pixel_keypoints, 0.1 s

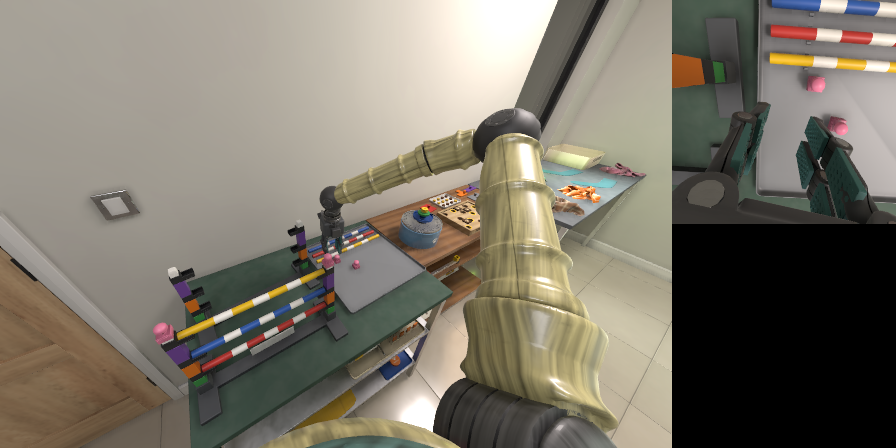R -16 99 905, -1 81 59, 94 -19 28, 42. Base. Camera 745, 0 -82 -57

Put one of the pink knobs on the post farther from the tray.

R500502556493539548506532553 B500500500
